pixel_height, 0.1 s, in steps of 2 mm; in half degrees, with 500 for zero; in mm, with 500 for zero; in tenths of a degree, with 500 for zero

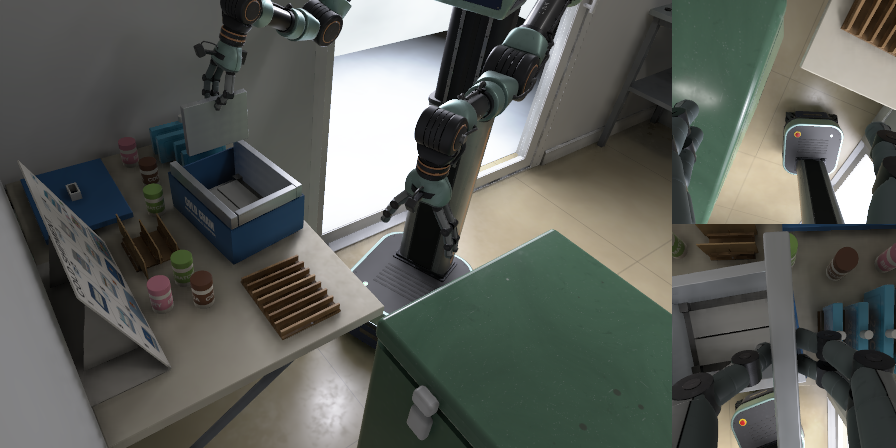R -246 676 1195, -29 94 -18, -58 -2 81, 12, tips 0 -15 145, 12 14 146, -12 14 146. L 213 721 808, 0 100 0, -81 0 58, 126, tips 0 75 145, 12 -74 147, -12 -74 147. Base. Camera 1806, 4 66 75, 100 -7 0

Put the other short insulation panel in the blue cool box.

R207101565501492501489t500522489i500482492m500483493 L418230543500500500500 B500500500
